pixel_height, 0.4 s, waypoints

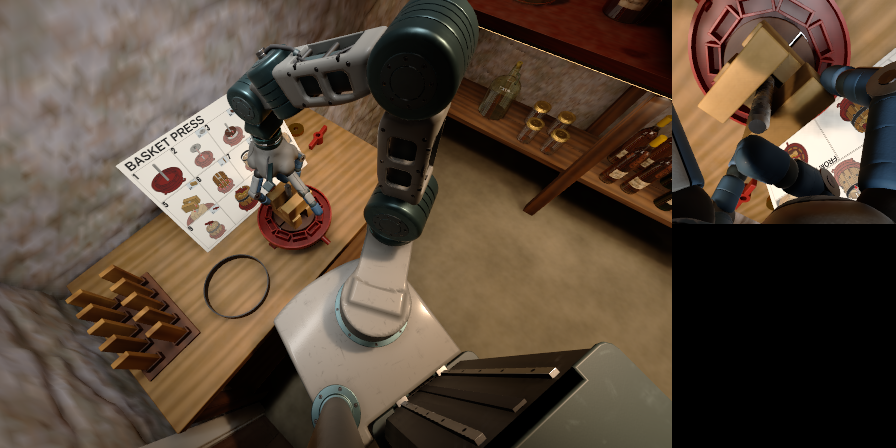R -137 573 415, 0 100 1, -76 -1 65, 84, tips 0 -126 136, 53 0 158, 0 -23 98, -50 0 157. Base. Camera 738, 0 88 47, 100 0 0

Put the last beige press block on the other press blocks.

R281186159499501498501t500501500i491500499m500500501r510500498 B500500500
